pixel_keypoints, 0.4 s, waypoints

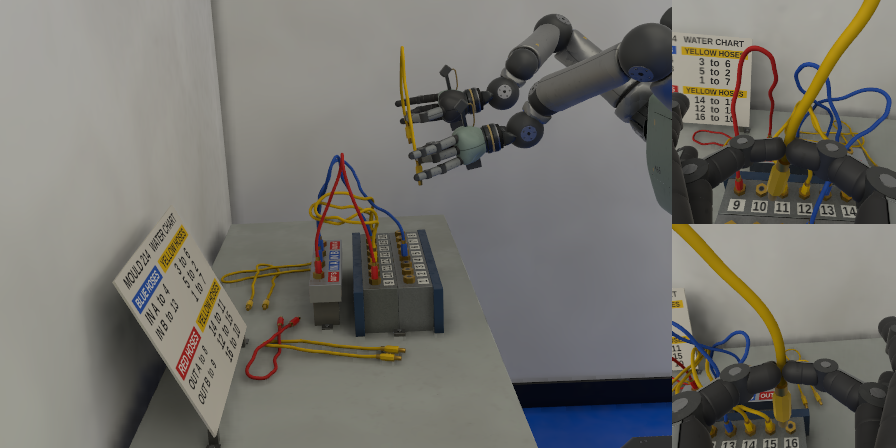R 163 -251 1903, -97 23 9, 1 -30 95, 0, tips 0 -11 130, 23 77 145, 0 7 132, -23 84 143. L 165 -140 1687, -97 24 8, 1 -30 96, 0, tips 0 11 129, 23 -78 145, 0 -6 131, -23 -78 145. Base. Camera 726, -5 -95 -30

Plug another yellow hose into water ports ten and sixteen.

R599361509550380511550379507t500517488i500500500m500474478r500504497 L613454508558474508559478509t500487492i500500500m500520485r500501500 B500500500
